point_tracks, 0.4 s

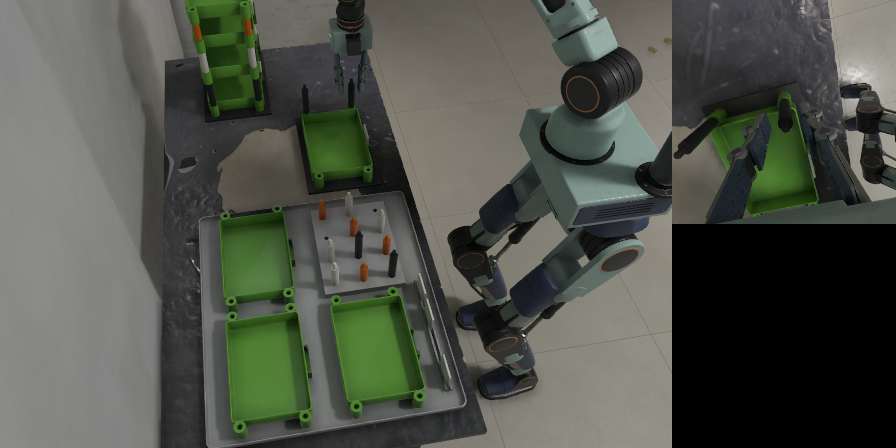R 38 -355 1538, 2 60 80, 99 -15 8, 38. Base. Camera 1128, -1 -60 -80
0: (349.7, 44.4, 1.442)
1: (338.6, 85.2, 1.536)
2: (360.9, 82.2, 1.541)
base: (0.000, 0.000, 0.000)

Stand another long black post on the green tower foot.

0: (350.5, 31.7, 1.378)
1: (338.9, 75.1, 1.472)
2: (362.1, 72.1, 1.477)
